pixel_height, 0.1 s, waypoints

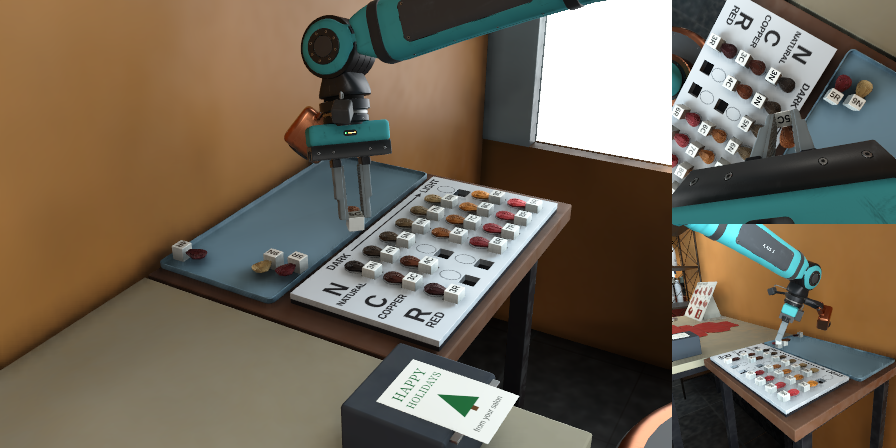R 11 513 1023, 7 91 -40, -98 -1 -19, 21. Base. Camera 589, -1 46 89, 100 3 0

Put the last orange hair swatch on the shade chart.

R405215072500444499490 B500500500
